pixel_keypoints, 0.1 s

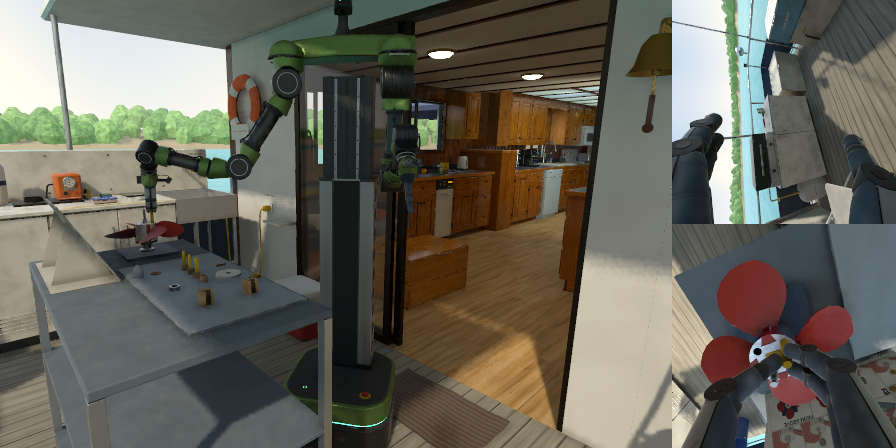R -752 -64 1658, 0 99 15, 43 13 -89, 2, tips 0 -10 145, 12 8 147, -12 9 147. L 224 -109 1183, -1 54 -84, 0 84 54, 126, tips 0 75 145, 12 -74 147, -12 -74 147. Base. Camera 456, 0 -98 -20

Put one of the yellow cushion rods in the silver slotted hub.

R314434501316478498316478504t500503499i500498499m500498499 L570417500573475500578409500i500500500m500500500 B500500500
